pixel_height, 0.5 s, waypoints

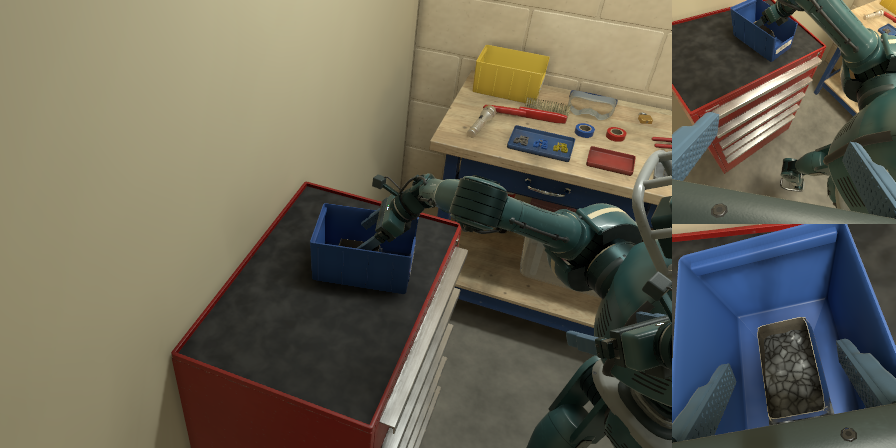R 86 1054 1210, -64 76 12, 19 0 98, 90. L 409 735 648, -26 62 74, 95 1 33, 110. Camera 1153, 1 64 77, 100 -2 0

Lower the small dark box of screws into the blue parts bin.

R392209190500500499520 L609328418
